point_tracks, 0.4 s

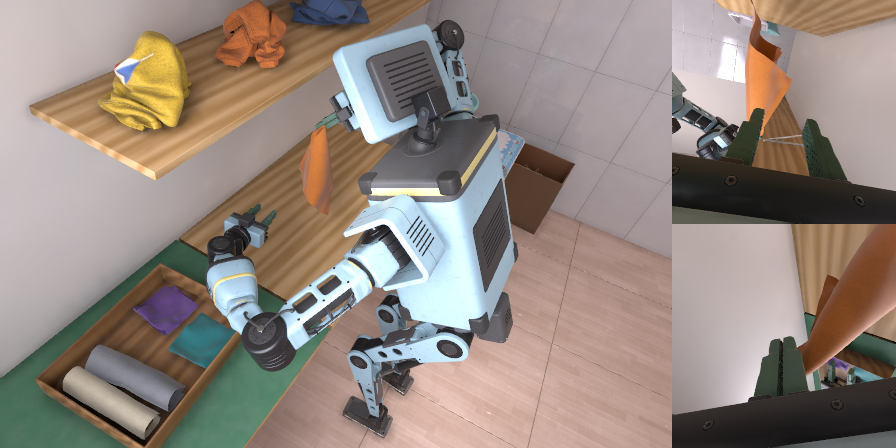R -45 -292 1380, -82 38 44, 52 80 29, 2. L -204 -35 1324, 41 -53 74, -90 -36 24, 41. Base. Camera 1149, 10 -71 -69
0: (353.3, 105.9, 1.327)
1: (317.9, 122.3, 1.377)
2: (321.8, 128.6, 1.383)
10: (240.4, 233.8, 1.236)
11: (254.9, 207.1, 1.332)
12: (273.3, 214.7, 1.317)
base: (0.000, 0.000, 0.000)

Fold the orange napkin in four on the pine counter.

0: (353.3, 105.9, 1.327)
1: (318.1, 122.5, 1.377)
2: (321.6, 128.3, 1.383)
